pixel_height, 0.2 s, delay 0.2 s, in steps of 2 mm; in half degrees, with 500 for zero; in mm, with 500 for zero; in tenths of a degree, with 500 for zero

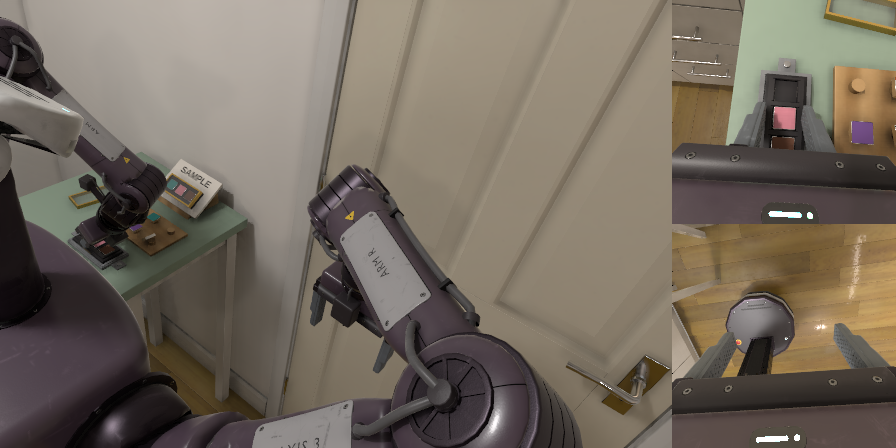R 113 566 450, 0 100 0, 79 0 -61, 110. L -419 767 817, -51 79 35, 58 0 82, 40. Base. Camera 1663, 10 61 78, 99 -17 0

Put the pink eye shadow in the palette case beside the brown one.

R347338548 L106225458490497485499 B500500500
